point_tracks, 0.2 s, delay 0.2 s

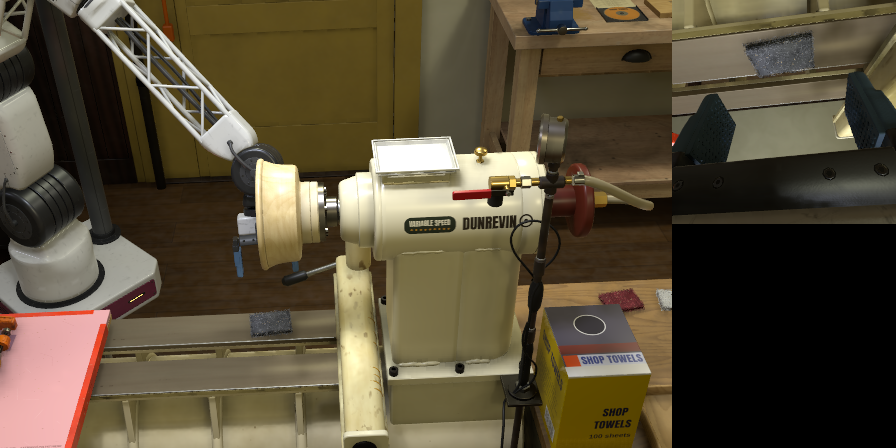R -131 81 1593, 8 98 20, 99 -10 8, 94. Camera 1992, -3 -81 -58
0: (260.7, 203.9, 1.570)
1: (236.9, 268.4, 1.589)
2: (296.3, 262.5, 1.598)

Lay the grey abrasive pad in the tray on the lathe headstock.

0: (262.2, 242.6, 1.569)
1: (238.3, 306.8, 1.587)
2: (297.8, 300.7, 1.596)
